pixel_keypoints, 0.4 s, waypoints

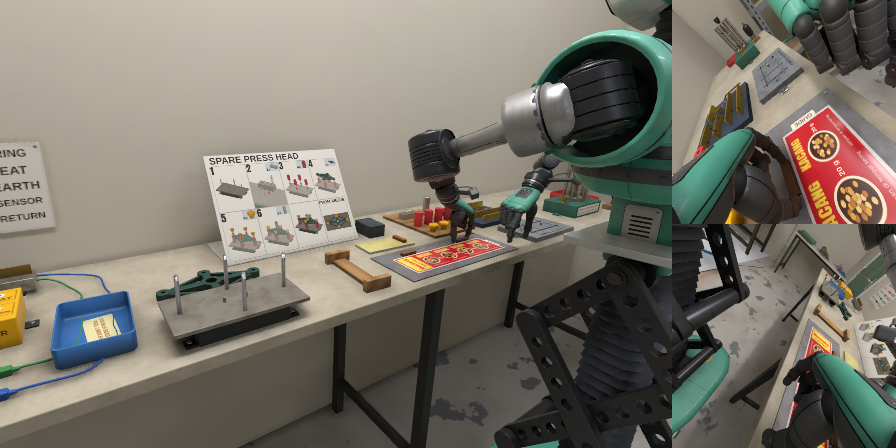R 514 33 1113, -3 95 31, -83 15 -54, 40, tips 15 9 125, 15 84 126, 6 43 74, -10 41 66, -22 39 60. L 387 41 1230, -3 95 31, -81 16 -56, 28, tips 15 -20 125, 15 -80 125, 7 -45 63, -10 -42 56, -22 -42 51. Base. Camera 424, 3 -95 -31

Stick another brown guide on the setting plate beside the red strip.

R687455500685513498674519502t500501500m500500499r500500499l500500499 L627462500616520498628516502t500504500i500497500m500500500r500500500l500500500 B500500500
